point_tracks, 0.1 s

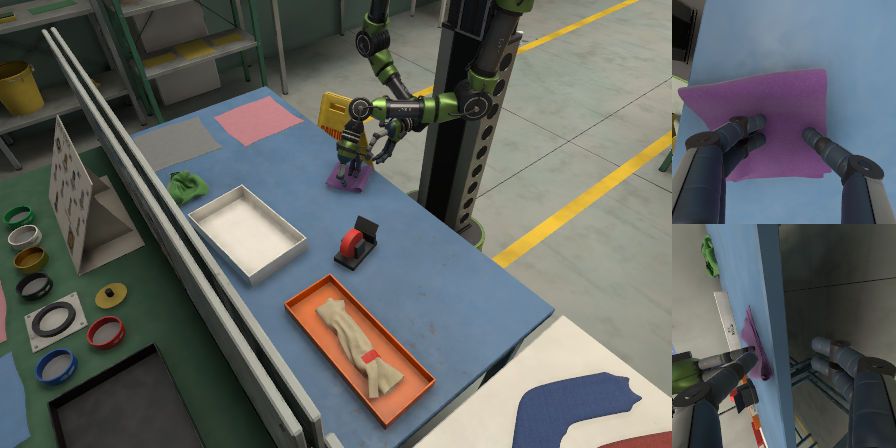R 138 -256 1544, -67 74 2, 43 37 82, 59, tips 0 -38 145, 12 38 146, -12 37 147. L 43 -157 1435, 3 70 72, -53 62 -58, 39, tips 0 29 146, 12 -27 146, -12 -27 146. Base. Camera 944, -3 -69 -72
0: (394.8, 128.6, 1.542)
1: (368.6, 147.3, 1.511)
2: (376.4, 158.3, 1.576)
3: (0.000, -0.038, 0.145)
4: (0.012, 0.038, 0.146)
5: (-0.012, 0.037, 0.147)
10: (347.4, 147.7, 1.349)
11: (343.3, 181.6, 1.418)
12: (352.2, 172.0, 1.452)
13: (0.000, 0.029, 0.146)
14: (0.012, -0.027, 0.146)
15: (-0.012, -0.027, 0.146)
base: (0.000, 0.000, 0.000)

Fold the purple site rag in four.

0: (394.7, 128.6, 1.541)
1: (368.6, 147.3, 1.511)
2: (376.4, 158.4, 1.576)
5: (-0.012, 0.038, 0.147)
10: (351.7, 145.2, 1.362)
11: (345.8, 178.5, 1.433)
12: (357.7, 169.9, 1.463)
14: (0.012, -0.029, 0.147)
15: (-0.012, -0.031, 0.147)
